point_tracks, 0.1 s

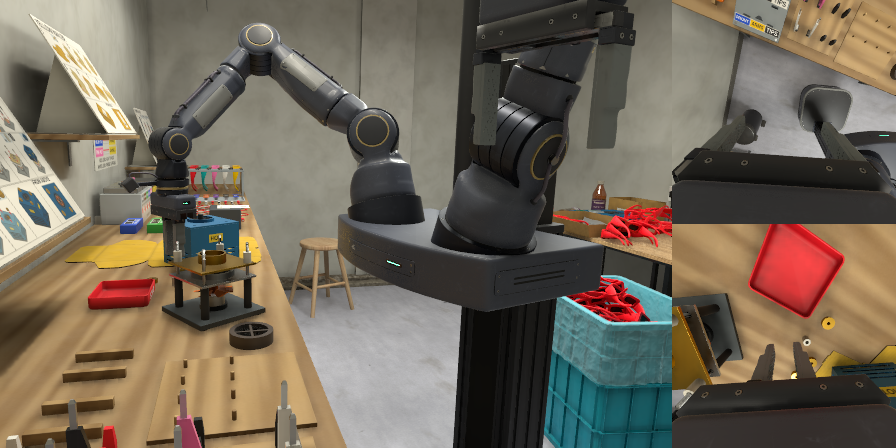R -342 56 1068, -1 99 17, -72 -13 68, 26. L 171 -78 429, -2 98 17, -47 -16 87, 110. Base. Camera 337, 2 -98 -17
0: (171.4, 193.0, 1.047)
1: (179.3, 251.0, 1.052)
2: (168.6, 247.4, 1.083)
10: (548.0, -18.7, 0.408)
11: (480.5, 131.4, 0.485)
12: (606.8, 131.7, 0.372)
base: (0.000, 0.000, 0.000)

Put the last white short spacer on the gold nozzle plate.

0: (172.1, 204.1, 1.083)
1: (179.2, 260.2, 1.087)
2: (168.8, 256.4, 1.119)
10: (548.4, -18.7, 0.408)
11: (480.8, 131.4, 0.485)
12: (607.2, 131.7, 0.372)
